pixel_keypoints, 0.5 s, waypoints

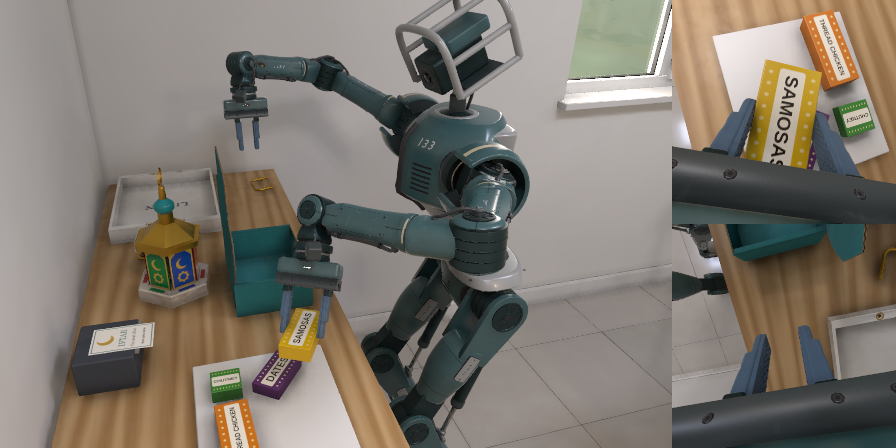R -232 -211 1476, 5 96 29, -96 13 -25, 30. L -59 185 977, -13 98 -14, -98 -10 19, 56. Base. Camera 754, 0 -89 -45

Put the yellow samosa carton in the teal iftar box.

R408313500 L472489655439560681463577659 B500500500
